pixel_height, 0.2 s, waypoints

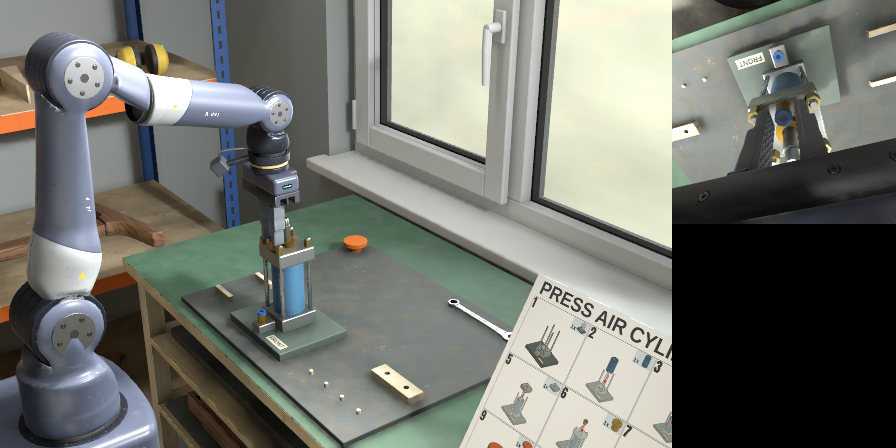R -121 620 1369, 0 100 0, -56 0 83, 22. Base. Camera 826, -1 40 92, 100 2 0

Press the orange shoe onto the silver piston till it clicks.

R271229215500500500500 B500500500
